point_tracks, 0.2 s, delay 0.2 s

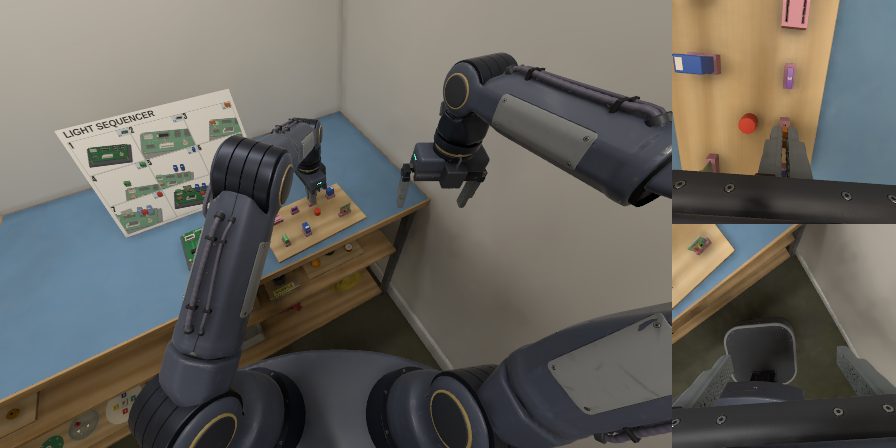R 188 -47 534, 0 60 80, 100 0 0, 110. L -74 -80 821, 0 60 80, -54 -68 51, 4. Camera 651, 0 -60 -80
0: (451.4, 149.5, 0.438)
1: (397.4, 199.5, 0.534)
2: (463.4, 199.2, 0.534)
10: (307.5, 166.1, 0.725)
11: (308.7, 194.1, 0.827)
12: (312.6, 199.1, 0.815)

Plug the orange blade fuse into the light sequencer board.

0: (451.4, 149.5, 0.438)
1: (397.4, 199.4, 0.534)
2: (463.5, 199.2, 0.534)
10: (299.1, 159.8, 0.694)
11: (301.7, 190.1, 0.795)
12: (305.0, 194.4, 0.785)
